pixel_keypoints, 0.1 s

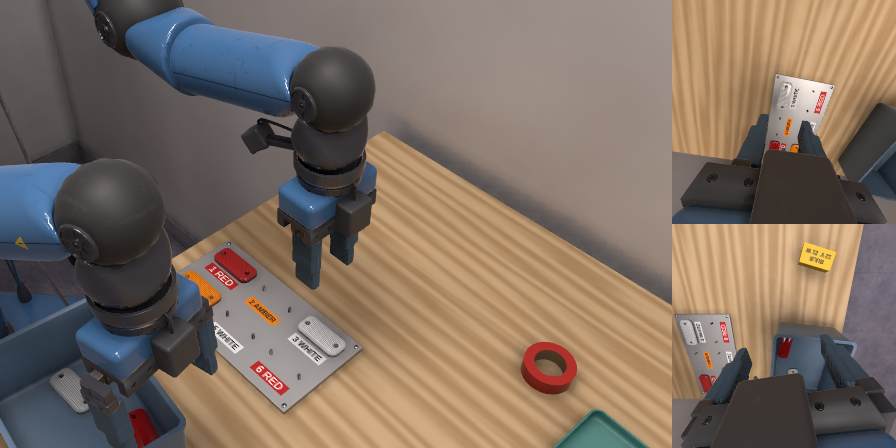R -156 157 684, 2 74 67, -56 56 -61, 94. L -12 41 826, -4 72 69, -70 47 -54, 42. Camera 743, 5 -72 -69

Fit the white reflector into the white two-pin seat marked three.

R303625500 L493428497468575498508532498
